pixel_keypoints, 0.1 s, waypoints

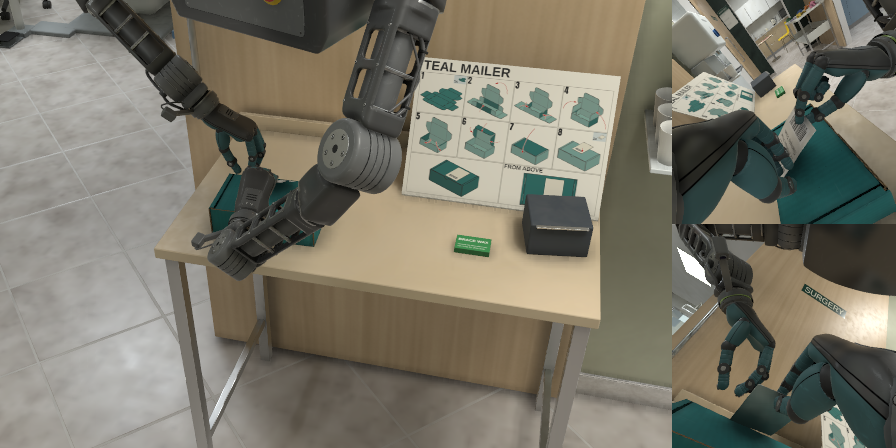R -146 -85 1615, 18 -19 97, 16 -96 -22, 0, tips 15 41 123, 17 52 124, 7 45 63, -10 43 56. L -192 -117 1676, 12 82 56, -97 -2 23, 10, tips 15 -34 124, 21 -59 125, 4 -60 126, -13 -60 121. Base. Camera 1807, -1 -81 -59

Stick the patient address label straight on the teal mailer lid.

R409459501425452501426438501t501508497i502492496m500500500r500499500 L418339500420416500437416499t500501499i500500500m500500500r500500500 B500500500
